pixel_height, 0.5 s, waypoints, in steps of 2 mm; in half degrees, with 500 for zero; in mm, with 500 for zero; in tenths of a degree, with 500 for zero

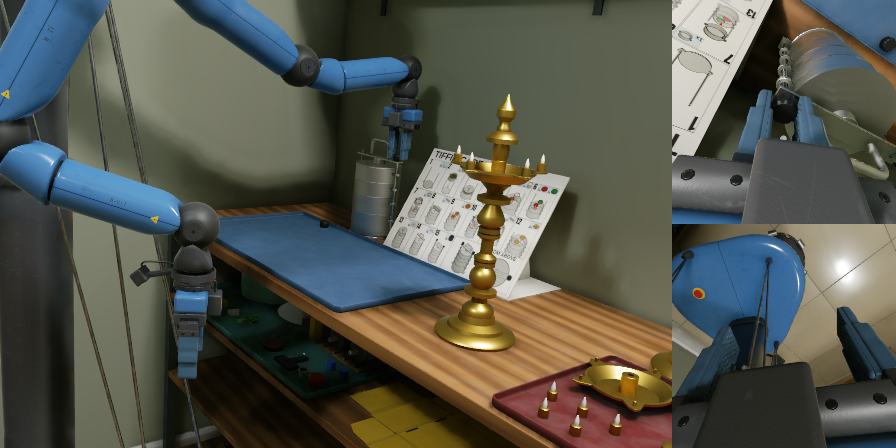R -199 493 1011, 0 100 0, 11 0 -99, 94. L 187 229 1762, 0 100 0, -82 0 58, 24. Base. Camera 1308, 2 24 97, 100 -8 0

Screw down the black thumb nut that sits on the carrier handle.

R190355408500500500500 L397154539500521500515 B500500500
